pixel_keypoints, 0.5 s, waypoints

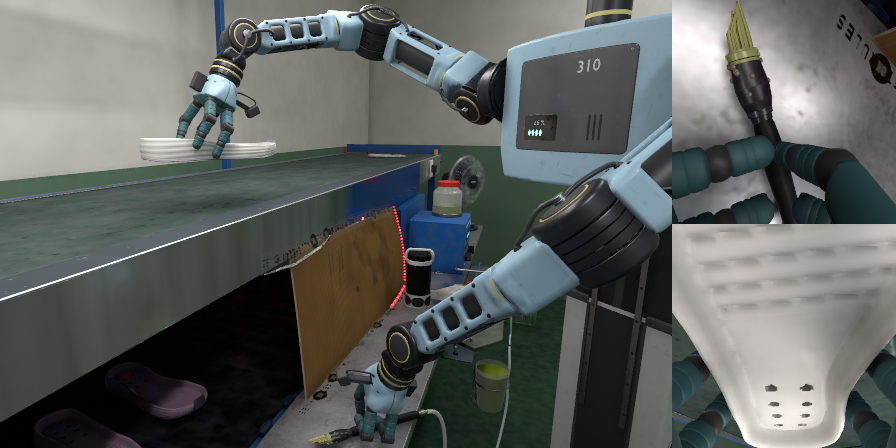R -259 -146 846, -34 93 -11, 65 15 -75, 76, tips 19 -42 131, 19 50 132, -19 45 131, -19 -39 131. L 49 348 814, -32 76 56, -7 -61 79, 0, tips 1 0 132, 19 -13 106, -19 -13 105, -19 12 106. Camera 1220, 0 -98 -21

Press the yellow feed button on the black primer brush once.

R384295499352380493370382506t500523496i500461496m500462493r500536489 L566692465538747468539762467t500499500i500500500m500500501r500500500
